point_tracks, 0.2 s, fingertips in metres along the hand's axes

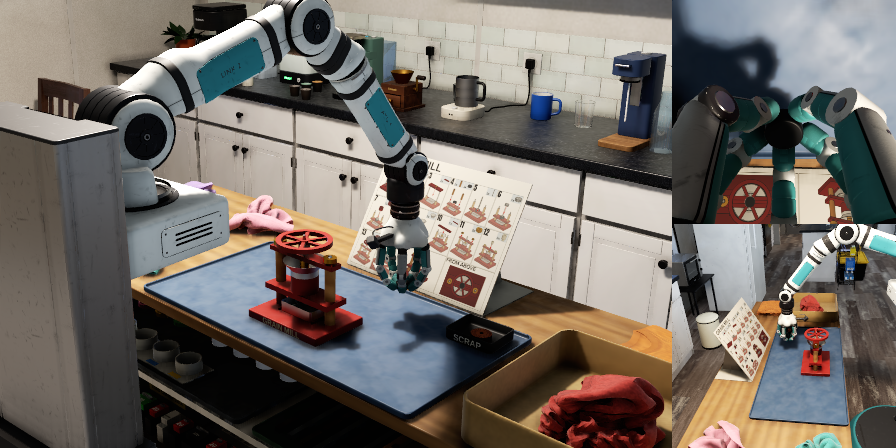R 139 123 1793, 0 94 34, 14 -33 93, 21, tips 0 -19 146, 19 -6 146, 11 14 147, -11 15 146, -18 -6 146. Base. Camera 804, 0 -94 -34
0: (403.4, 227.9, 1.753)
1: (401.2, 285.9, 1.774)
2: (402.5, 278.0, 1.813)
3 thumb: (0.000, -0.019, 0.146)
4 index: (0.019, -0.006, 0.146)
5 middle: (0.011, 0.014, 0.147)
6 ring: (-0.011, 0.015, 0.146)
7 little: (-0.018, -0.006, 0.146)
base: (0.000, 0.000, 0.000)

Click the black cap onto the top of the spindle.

0: (397.1, 204.4, 1.734)
1: (395.1, 262.0, 1.762)
2: (396.0, 257.1, 1.787)
3 thumb: (0.000, -0.008, 0.140)
4 index: (0.001, 0.001, 0.136)
5 middle: (0.000, -0.001, 0.135)
6 ring: (0.000, 0.001, 0.136)
7 little: (0.000, 0.000, 0.136)
